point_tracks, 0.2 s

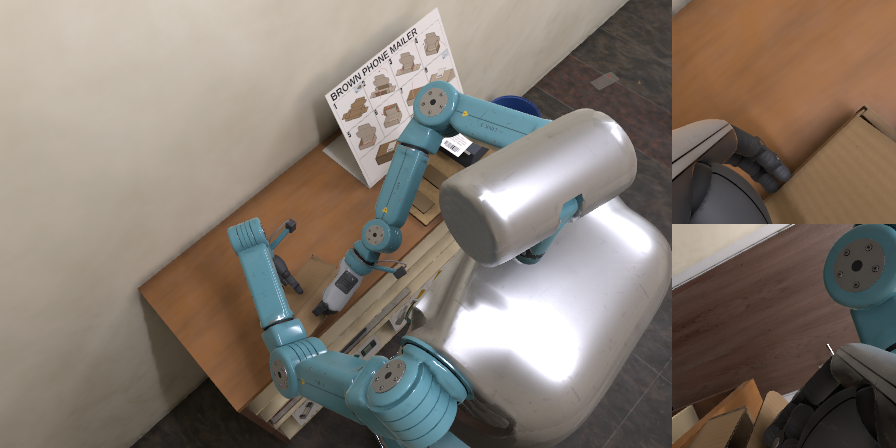R -28 188 1144, -42 46 79, -50 60 -62, 0, tips 21 44 81, 17 48 125, 6 44 74. L -108 147 1220, 59 70 40, 52 6 -85, 67, tips 15 -6 124, 21 -88 125, 4 -88 125. Base. Camera 1223, -6 -47 -88
0: (345.7, 288.4, 1.049)
1: (324.7, 304.6, 1.150)
2: (320.0, 310.9, 1.137)
3: (0.021, 0.044, 0.081)
4: (0.017, 0.048, 0.125)
5: (0.006, 0.044, 0.074)
10: (256.3, 250.7, 1.171)
11: (297.5, 288.3, 1.183)
12: (281.3, 282.3, 1.257)
13: (0.015, -0.006, 0.124)
14: (0.021, -0.088, 0.125)
15: (0.004, -0.088, 0.125)
base: (0.000, 0.000, 0.000)

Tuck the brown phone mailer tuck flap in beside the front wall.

0: (344.2, 289.4, 1.061)
1: (323.4, 305.3, 1.162)
2: (318.8, 311.6, 1.149)
4: (0.017, 0.049, 0.124)
10: (256.4, 250.9, 1.172)
11: (297.5, 288.5, 1.183)
12: (281.4, 282.5, 1.257)
13: (0.015, -0.007, 0.123)
14: (0.021, -0.087, 0.125)
15: (0.004, -0.087, 0.125)
